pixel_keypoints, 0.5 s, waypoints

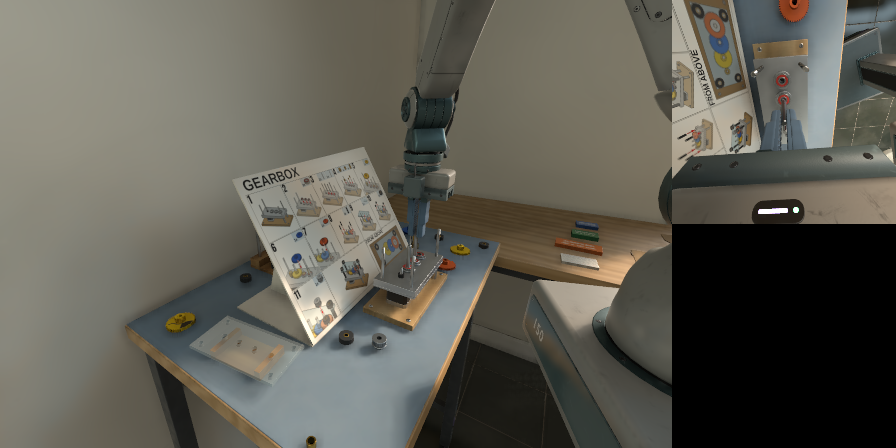R 159 11 614, 2 93 37, 83 19 -53, 6. Base. Camera 1231, -1 -93 -37

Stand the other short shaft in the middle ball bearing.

R584422504574510501584513506
